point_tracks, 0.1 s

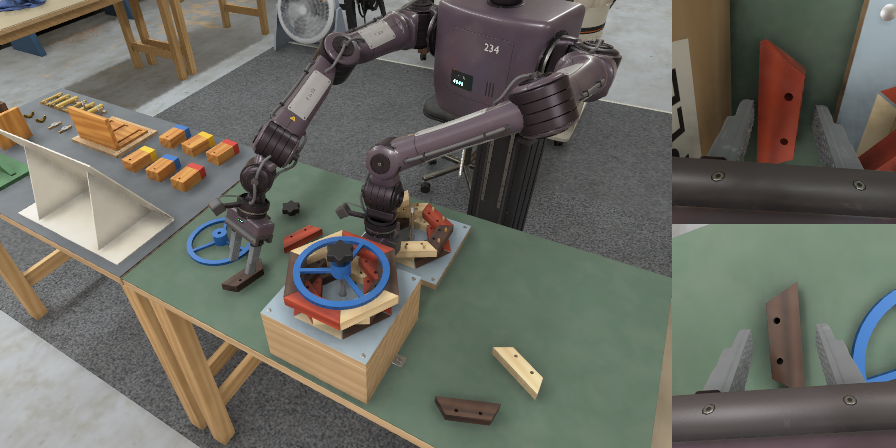R -209 84 1086, -24 89 39, -70 -44 57, 52. L 89 115 1086, -3 84 54, 51 -45 73, 49. Base. Camera 822, -5 -75 -65
0: (250.3, 212.6, 1.038)
1: (250.8, 268.7, 1.065)
2: (231.9, 253.3, 1.106)
10: (378.9, 229.6, 1.022)
11: (381.5, 266.5, 1.111)
12: (367.8, 282.8, 1.061)
base: (0.000, 0.000, 0.000)

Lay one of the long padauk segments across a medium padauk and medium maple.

0: (250.6, 212.7, 1.038)
1: (251.1, 268.8, 1.065)
2: (232.2, 253.4, 1.106)
10: (379.0, 229.6, 1.022)
11: (381.6, 266.5, 1.111)
12: (367.9, 282.8, 1.061)
